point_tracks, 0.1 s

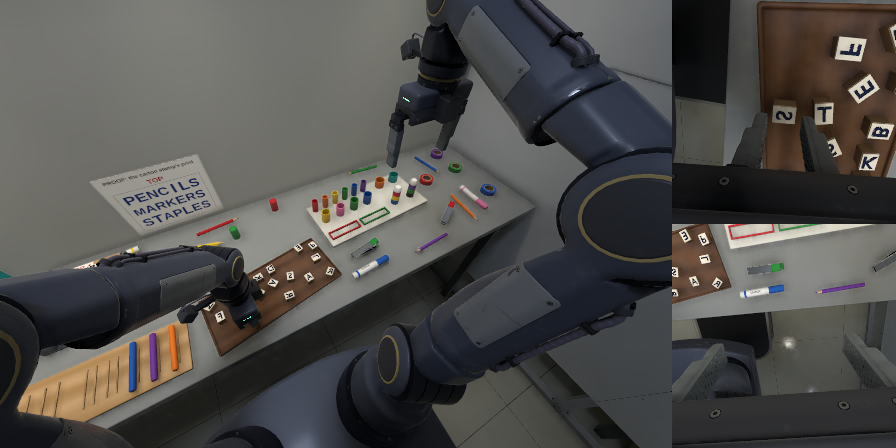R 156 -138 475, 0 65 76, 89 -35 30, 110. L -203 217 599, 0 65 76, -54 -64 54, 31. Base. Camera 648, 0 -65 -76
0: (436.8, 82.0, 0.384)
1: (389.0, 159.5, 0.455)
2: (443.2, 141.7, 0.494)
10: (234.9, 291.5, 0.508)
11: (246.6, 304.8, 0.613)
12: (254.2, 322.5, 0.585)
base: (0.000, 0.000, 0.000)

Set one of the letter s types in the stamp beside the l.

0: (436.9, 82.1, 0.383)
1: (389.0, 159.5, 0.455)
2: (443.3, 141.7, 0.494)
10: (235.2, 292.5, 0.510)
11: (246.8, 305.6, 0.615)
12: (254.4, 323.3, 0.588)
